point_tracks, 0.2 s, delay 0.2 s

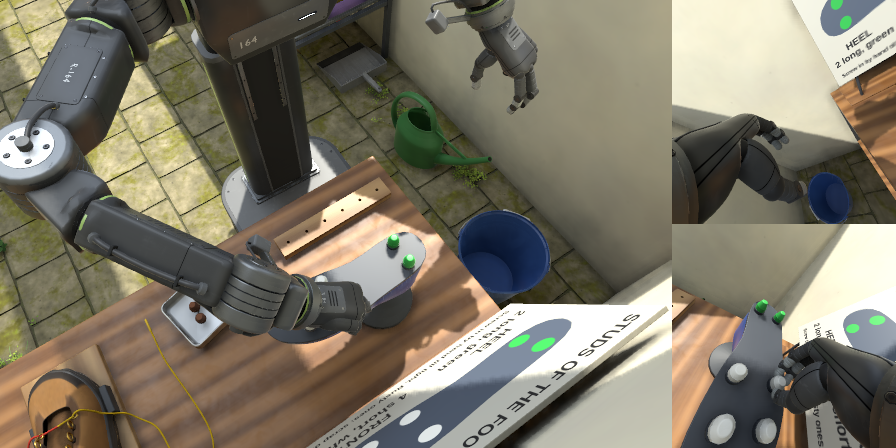R 5 126 684, 2 44 90, 98 -16 6, 11, tips 11 29 103, 20 53 105, 5 51 104, -8 34 53, -18 33 48. L 246 -200 731, 3 44 90, -76 -57 31, 53, tips 13 -7 104, 20 -72 106, 5 -72 105, -8 -34 55, -18 -33 50. Base. Camera 864, -4 -44 -90
0: (337.7, 283.0, 0.577)
1: (328.1, 312.4, 0.683)
2: (349.3, 308.7, 0.685)
3: (0.011, 0.029, 0.103)
4: (0.020, 0.053, 0.105)
5: (0.005, 0.051, 0.104)
6: (-0.008, 0.034, 0.053)
7: (-0.018, 0.033, 0.048)
10: (519.2, 30.0, 0.624)
11: (474.6, 81.7, 0.743)
12: (515.6, 104.5, 0.720)
13: (0.013, -0.007, 0.104)
14: (0.020, -0.072, 0.106)
15: (0.005, -0.072, 0.105)
16: (-0.008, -0.034, 0.055)
17: (-0.018, -0.033, 0.050)
base: (0.000, 0.000, 0.000)

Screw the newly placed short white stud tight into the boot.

0: (336.8, 282.0, 0.576)
1: (334.0, 304.3, 0.687)
2: (344.1, 313.6, 0.681)
3: (0.016, 0.053, 0.092)
4: (0.018, 0.038, 0.099)
5: (0.004, 0.038, 0.098)
6: (-0.008, 0.034, 0.050)
7: (-0.017, 0.033, 0.045)
10: (519.5, 30.2, 0.624)
11: (474.8, 81.9, 0.743)
12: (515.8, 104.7, 0.720)
16: (-0.008, -0.035, 0.055)
17: (-0.018, -0.032, 0.049)
